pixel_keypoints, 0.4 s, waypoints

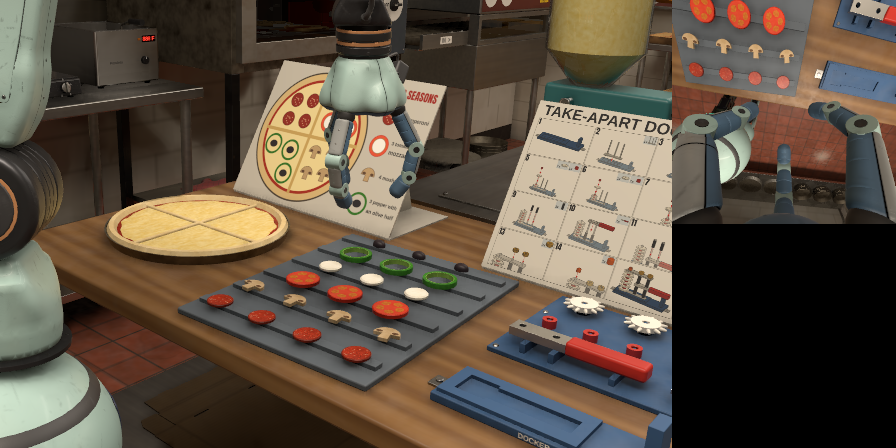R 29 -45 919, 0 93 36, 51 31 -80, 64, tips 0 -41 146, 34 20 147, -35 20 147. Base. Camera 500, 3 -94 -33

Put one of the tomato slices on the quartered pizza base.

R518331592485463569550479608t500500500i500500500m500500500 B500500500
